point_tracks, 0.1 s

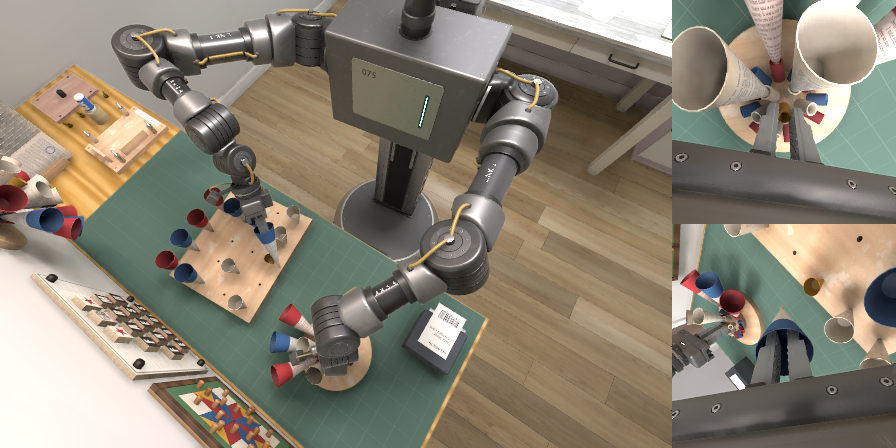R -180 26 805, 21 81 55, -29 -48 83, 10. L -4 315 784, -3 41 91, -3 -91 41, 14. Base. Camera 925, -7 -40 -91
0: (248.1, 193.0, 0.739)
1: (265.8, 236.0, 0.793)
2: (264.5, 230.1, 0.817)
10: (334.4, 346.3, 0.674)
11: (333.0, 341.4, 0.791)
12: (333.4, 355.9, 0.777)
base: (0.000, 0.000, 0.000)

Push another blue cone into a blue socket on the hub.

0: (263.1, 199.1, 0.759)
1: (279.4, 243.8, 0.794)
2: (278.8, 238.8, 0.822)
10: (334.1, 345.9, 0.677)
11: (332.9, 342.1, 0.792)
12: (333.1, 354.5, 0.780)
